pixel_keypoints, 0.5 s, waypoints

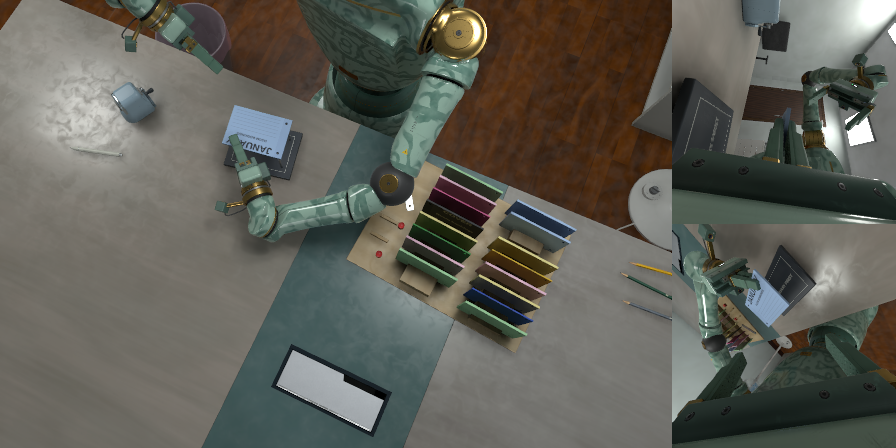R -275 -354 1147, 60 46 66, -44 -50 74, 110. L -233 -191 1230, -39 -90 20, 9 -26 -96, 4. Base. Camera 1991, -2 -26 -96

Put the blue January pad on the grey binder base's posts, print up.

R327194500 L417445502399374505399379500 B500500500
